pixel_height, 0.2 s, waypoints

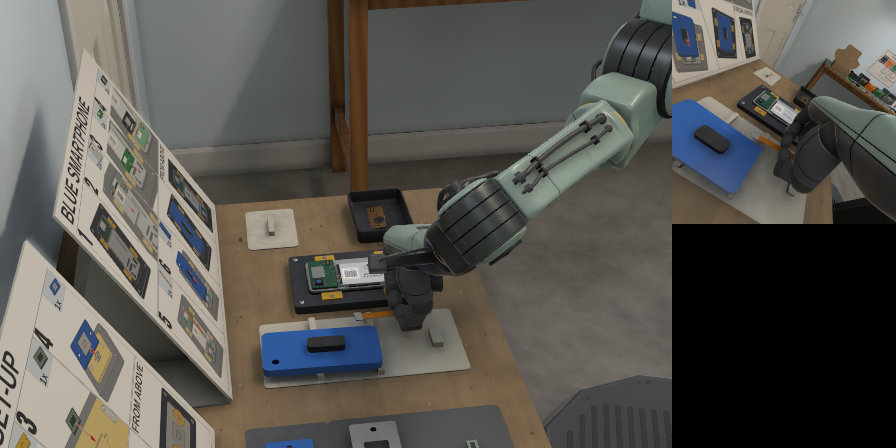R 66 736 943, -12 99 6, -18 -8 98, 0, tips 22 45 128, 25 64 130, 8 54 78, -13 50 69. Base. Camera 756, -1 54 84, 100 2 0

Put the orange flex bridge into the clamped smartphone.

R395297033499503499501t501502499i501497498m500500500r500500500
